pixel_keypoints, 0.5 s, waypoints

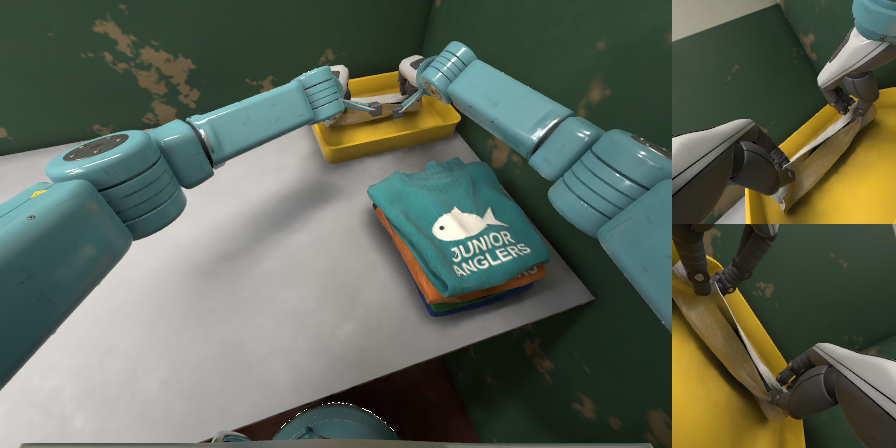R 172 -291 680, 18 19 96, -28 -93 24, 0, tips 17 44 123, 24 57 126, 3 55 125. L 19 -257 650, 18 19 96, 3 98 -20, 0, tips 13 -43 123, 17 -56 125, 4 -55 124. Base. Head 0 56. Camera 460, 0 -56 -83

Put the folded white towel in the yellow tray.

R576267519575331510572321512t502521490i496482492m501493497 L497285530509349518509338521t505478490i502519492m501505498 B500500500 E500500
